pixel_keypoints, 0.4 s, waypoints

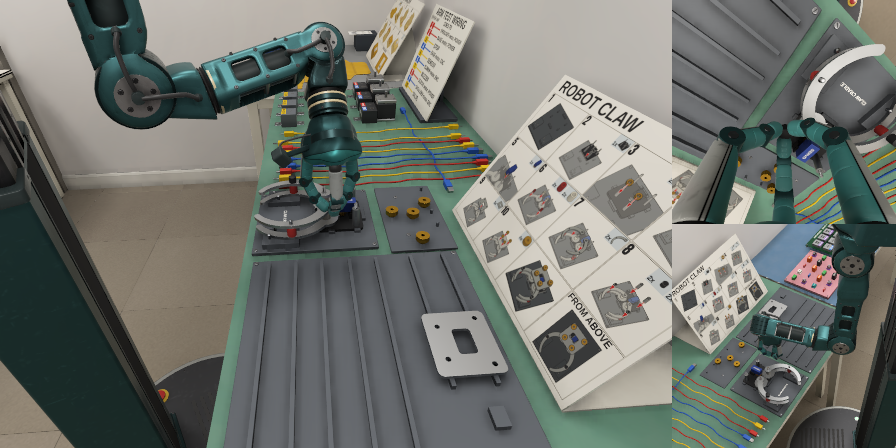R -6 -32 673, 3 81 58, -17 -57 80, 8, tips 0 -11 151, 12 7 152, -11 6 151. Base. Camera 446, -2 -81 -58

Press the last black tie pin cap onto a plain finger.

R450377498458483492455465505t500522486i470483476m529483477 B500500500
